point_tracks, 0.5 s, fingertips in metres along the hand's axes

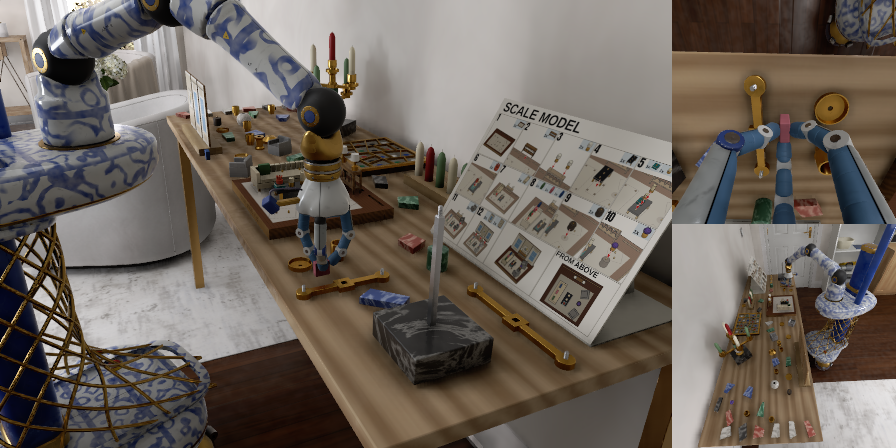R -20 60 929, 1 92 40, 10 -40 91, 13, tips 0 -13 147, 13 8 147, -13 8 146. Base. Camera 1231, 0 -92 -40
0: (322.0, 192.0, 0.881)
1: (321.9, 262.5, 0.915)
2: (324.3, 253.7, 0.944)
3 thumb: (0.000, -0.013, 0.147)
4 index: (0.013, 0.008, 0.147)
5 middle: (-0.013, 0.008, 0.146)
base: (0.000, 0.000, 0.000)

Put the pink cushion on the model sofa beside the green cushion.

0: (315.3, 148.5, 0.893)
1: (316.1, 218.2, 0.932)
2: (317.6, 213.7, 0.950)
3 thumb: (0.000, -0.009, 0.145)
4 index: (0.008, 0.005, 0.145)
5 middle: (-0.009, 0.005, 0.145)
base: (0.000, 0.000, 0.001)
